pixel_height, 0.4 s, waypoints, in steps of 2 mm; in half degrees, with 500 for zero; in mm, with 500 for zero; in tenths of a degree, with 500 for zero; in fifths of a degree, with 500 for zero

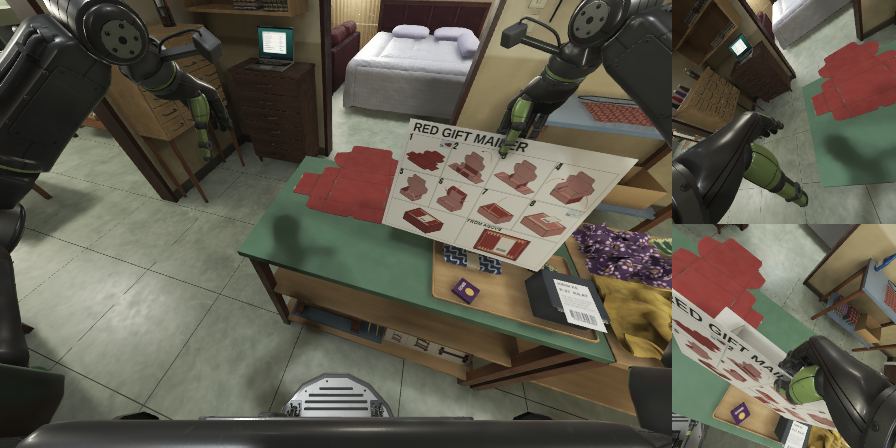R 362 258 442, -12 94 -31, 33 34 88, 0, tips 15 39 124, 22 52 125, 4 52 124, -13 51 122, -27 50 109. L -244 234 436, 0 100 0, 0 0 -100, 96, tips 15 12 123, 21 -106 124, 4 -106 125, -13 -107 122, -28 -104 102. Base. Head 0 49. Camera 1419, 0 75 66, 100 0 0

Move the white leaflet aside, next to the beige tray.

R503147581500500500500t500518493i498489495m500498499r501497499l500500500 L218138593500500500500 B484388607
